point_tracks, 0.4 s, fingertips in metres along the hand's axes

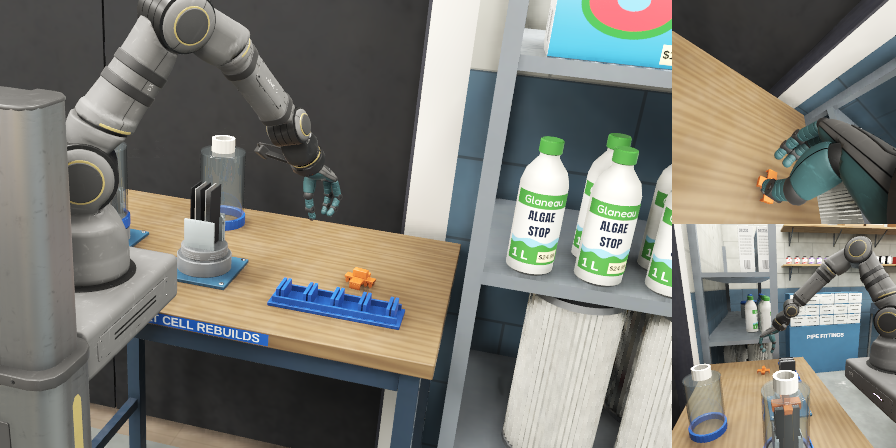R -32 -23 1451, -6 93 36, 67 -23 70, 26, tips 13 20 105, 18 59 105, 3 59 105. Base. Camera 657, 8 -93 -37
0: (321.7, 151.7, 1.408)
1: (310.2, 213.7, 1.435)
2: (326.5, 208.5, 1.467)
3 thumb: (0.013, 0.020, 0.105)
4 index: (0.018, 0.059, 0.105)
5 middle: (0.003, 0.059, 0.105)
base: (0.000, 0.000, 0.000)

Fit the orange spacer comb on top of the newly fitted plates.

0: (364.0, 188.0, 1.430)
1: (353.3, 248.9, 1.455)
2: (363.2, 241.6, 1.494)
